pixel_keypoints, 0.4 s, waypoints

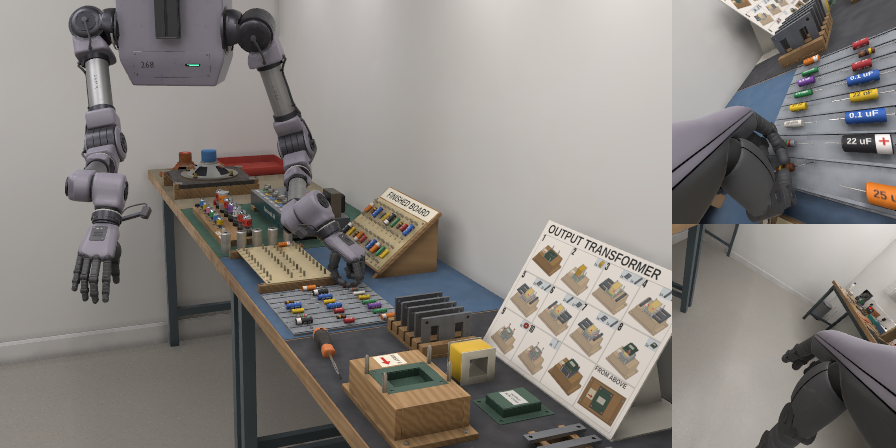R -498 139 1786, -2 96 26, -3 26 -96, 96, tips 15 -12 123, 26 105 124, 5 106 125, -16 106 122, -40 102 103. L 29 161 2075, 2 97 23, -87 -10 48, 0, tips 16 -37 108, 22 -55 110, 5 -43 74, -11 -40 66, -27 -38 59. Base. Camera 1516, 1 -96 -27

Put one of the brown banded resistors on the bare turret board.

R270515500 L510523500t501494497i499505497m500500496r500500496l500500497 B500500500
